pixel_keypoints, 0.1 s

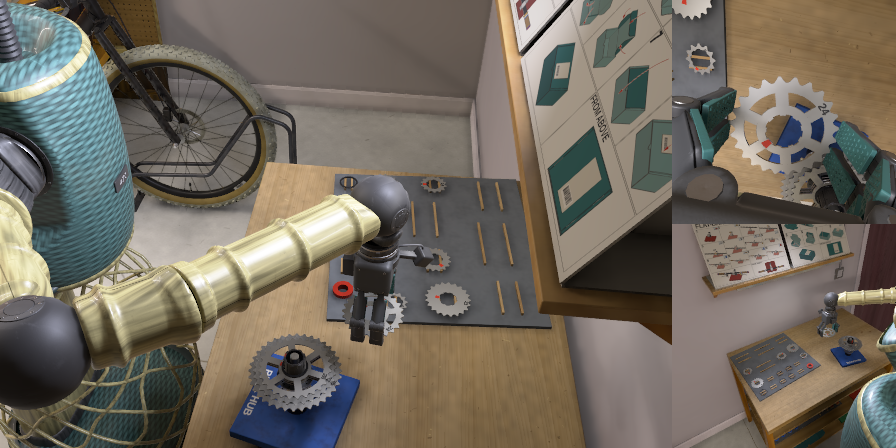R 61 144 1143, 0 73 68, -22 66 -72, 98. Camera 1044, 1 -74 -67

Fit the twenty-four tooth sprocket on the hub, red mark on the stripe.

R510569476508608476508688479
